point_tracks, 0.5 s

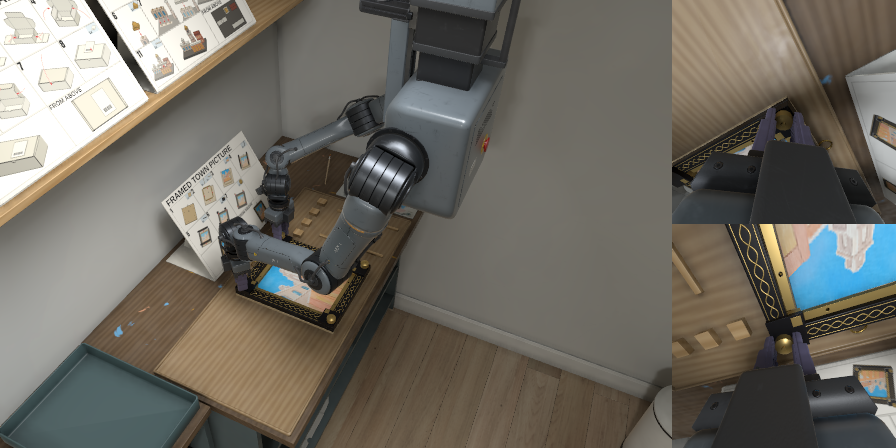R -179 31 1903, -1 73 68, -54 56 -62, 25. L -283 174 1743, -2 74 68, -37 -63 68, 25. Base. Camera 1370, 2 -74 -68
0: (278.1, 204.7, 1.822)
1: (284.2, 228.6, 1.917)
2: (275.8, 236.6, 1.889)
10: (236.3, 253.2, 1.662)
11: (238.2, 276.2, 1.758)
12: (242.1, 286.7, 1.728)
base: (0.000, 0.000, 0.000)

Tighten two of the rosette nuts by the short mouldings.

0: (278.2, 204.6, 1.822)
1: (283.0, 232.9, 1.903)
2: (276.9, 232.4, 1.904)
10: (236.2, 253.5, 1.661)
11: (242.5, 279.7, 1.748)
12: (237.5, 283.5, 1.737)
